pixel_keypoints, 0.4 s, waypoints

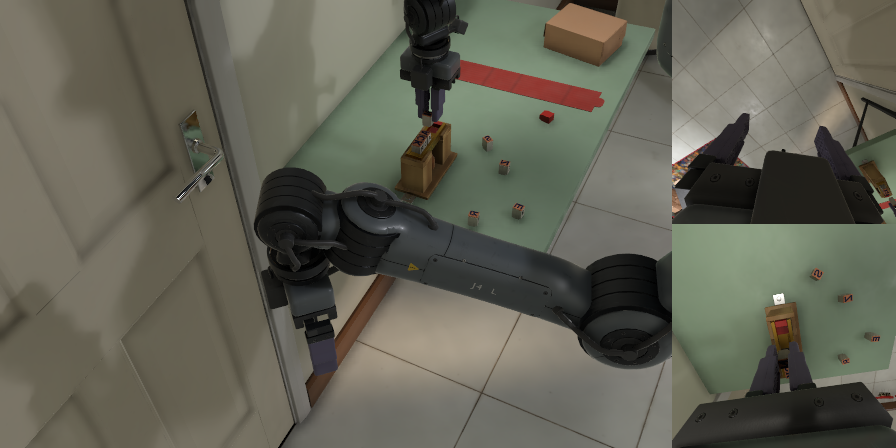R 174 -208 1394, 10 70 71, 87 29 -40, 17. L -27 130 929, 9 69 72, -26 -68 69, 94. Base. Camera 1806, -9 -69 -72

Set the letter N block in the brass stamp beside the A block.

R593261510589341507598345512 L465562500 B500500500
